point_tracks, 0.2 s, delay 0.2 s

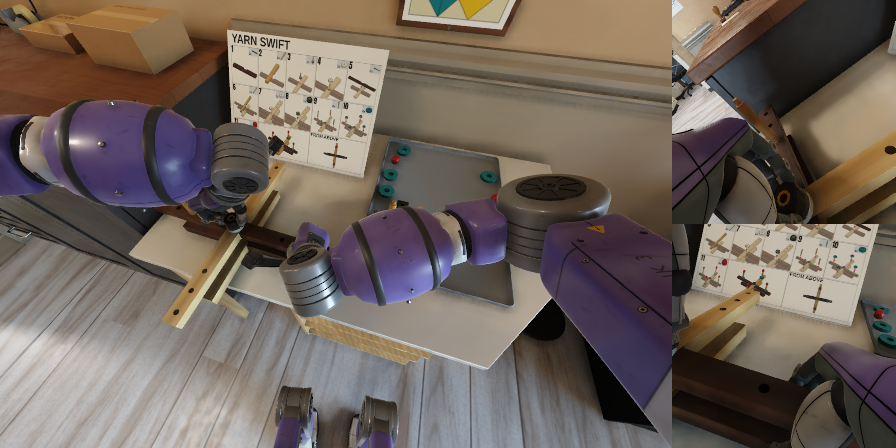R -91 62 524, -40 39 83, 31 -79 53, 35, tips 15 23 124, 21 72 126, 4 73 125, -12 69 122. L -215 -10 488, 0 56 83, 95 26 -17, 24, tips 14 -28 124, 24 -67 125, 6 -66 124, -10 -40 63. Base. Head 7 56. Camera 492, 0 -56 -83
0: (311.2, 231.0, 0.424)
1: (288.9, 261.7, 0.509)
2: (298.9, 240.6, 0.538)
3: (0.015, 0.023, 0.124)
4: (0.021, 0.072, 0.126)
5: (0.004, 0.073, 0.125)
6: (-0.012, 0.069, 0.122)
10: (204.2, 176.1, 0.389)
11: (240.4, 220.7, 0.485)
12: (221.6, 215.3, 0.492)
13: (0.014, -0.028, 0.124)
14: (0.024, -0.067, 0.125)
15: (0.006, -0.066, 0.124)
16: (-0.010, -0.040, 0.063)
base: (0.000, 0.000, 0.000)
head: (0.118, 0.981)

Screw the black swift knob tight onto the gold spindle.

0: (311.3, 231.1, 0.424)
1: (290.4, 258.8, 0.513)
2: (297.6, 243.5, 0.534)
3: (0.016, 0.043, 0.119)
4: (0.020, 0.060, 0.123)
5: (0.004, 0.067, 0.123)
6: (-0.013, 0.067, 0.121)
10: (204.1, 176.9, 0.391)
11: (232.3, 223.6, 0.484)
12: (229.5, 213.4, 0.498)
13: (0.019, -0.061, 0.110)
14: (0.022, -0.049, 0.119)
15: (0.006, -0.049, 0.117)
16: (-0.010, -0.040, 0.059)
head: (0.119, 0.980)
